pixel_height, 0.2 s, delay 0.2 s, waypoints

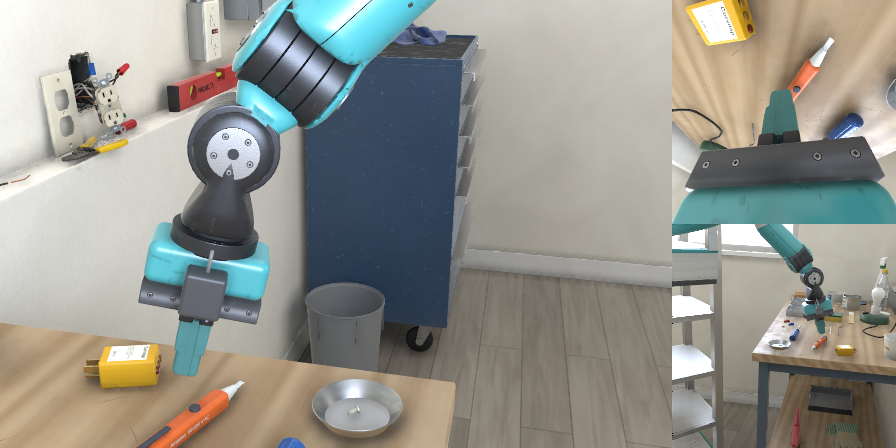R -125 318 550, -25 97 -2, 96 25 10, 0. Camera 386, 0 34 94, 100 0 0

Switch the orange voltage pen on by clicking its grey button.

R185360061500500500501
